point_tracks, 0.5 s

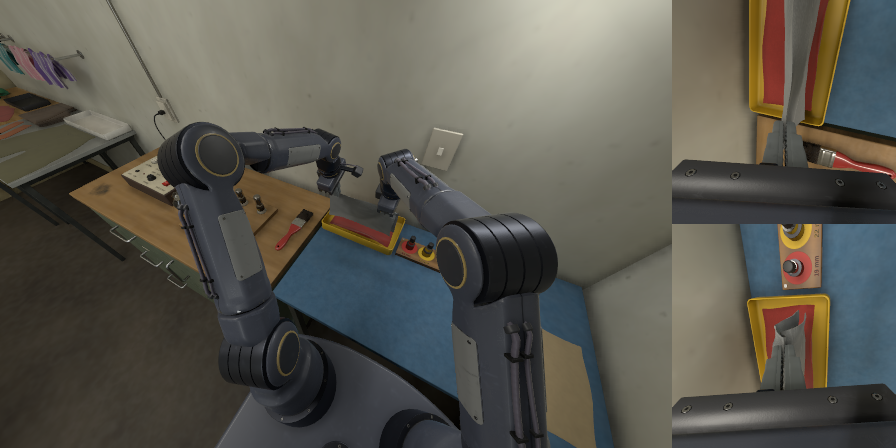R 173 -43 720, 15 40 90, -44 85 -30, 2. L 3 -112 778, 15 40 90, -44 85 -30, 2. Base. Camera 1539, 0 -65 -76
0: (391.8, 189.6, 0.611)
1: (390.2, 206.7, 0.723)
2: (387.7, 212.4, 0.716)
10: (329.9, 169.3, 0.670)
11: (334.4, 193.3, 0.774)
12: (337.2, 188.2, 0.781)
base: (0.000, 0.000, 0.000)

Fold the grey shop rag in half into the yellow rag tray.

0: (386.6, 198.6, 0.584)
1: (384.8, 217.0, 0.694)
2: (382.4, 222.3, 0.687)
10: (322.5, 176.6, 0.642)
11: (327.5, 201.6, 0.745)
12: (330.2, 196.9, 0.752)
